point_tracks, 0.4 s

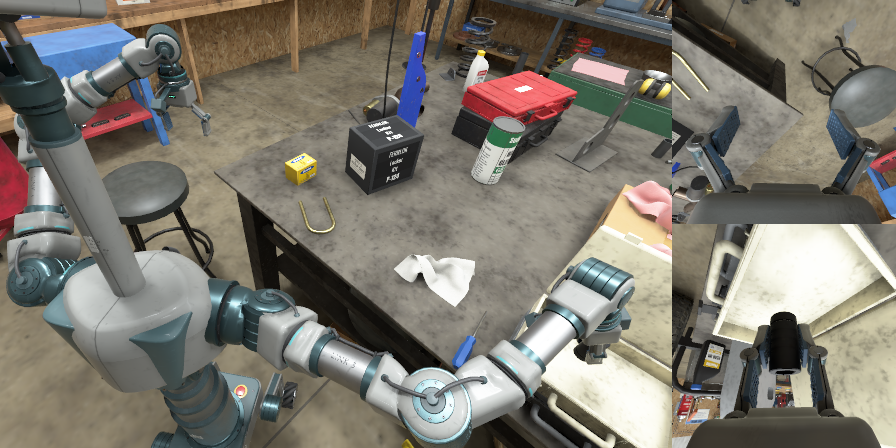R 494 241 659, 39 68 62, 9 -70 71, 30. L -397 -249 909, -6 69 72, -99 -16 6, 96. Base. Camera 1728, 6 -69 -72
0: (593.3, 315.5, 0.584)
1: (594.0, 359.4, 0.641)
2: (582.6, 334.5, 0.676)
10: (175.2, 86.7, 0.823)
11: (166.9, 127.6, 0.913)
12: (208.2, 133.5, 0.906)
base: (0.000, 0.000, 0.000)

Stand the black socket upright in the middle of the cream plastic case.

0: (618.7, 328.3, 0.612)
1: (614.7, 361.7, 0.679)
2: (609.9, 352.0, 0.693)
10: (175.2, 86.7, 0.823)
11: (167.0, 127.5, 0.913)
12: (208.3, 133.5, 0.906)
